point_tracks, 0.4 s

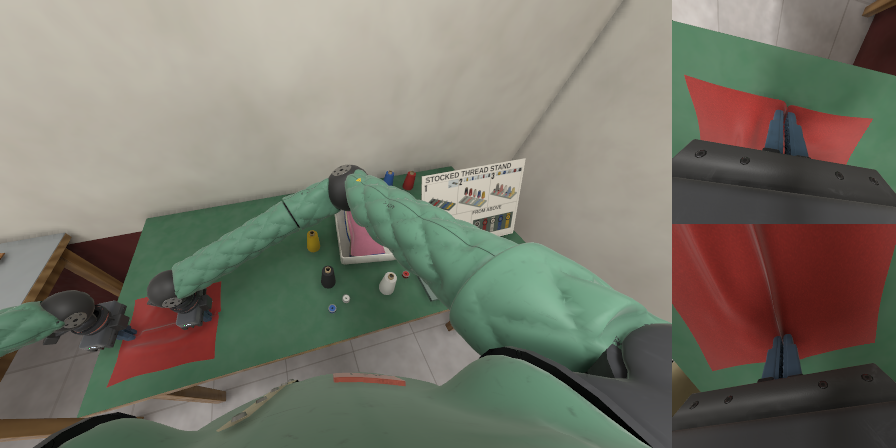R -402 289 709, -1 64 77, -24 -75 62, 2. L -611 329 674, -1 64 77, -24 -75 62, 5. Base. Head -8 50. Camera 745, 1 -64 -77
0: (187.3, 301.1, 0.616)
1: (205.8, 319.2, 0.702)
2: (206.6, 312.2, 0.715)
10: (96.5, 321.5, 0.581)
11: (130.3, 329.5, 0.681)
12: (127.7, 338.2, 0.666)
base: (0.000, 0.000, 0.000)
head: (-0.141, 0.872)

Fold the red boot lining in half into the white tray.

0: (187.7, 301.0, 0.618)
1: (206.0, 319.4, 0.703)
2: (206.9, 311.8, 0.718)
10: (96.9, 321.8, 0.582)
11: (130.6, 329.8, 0.682)
12: (128.0, 338.3, 0.667)
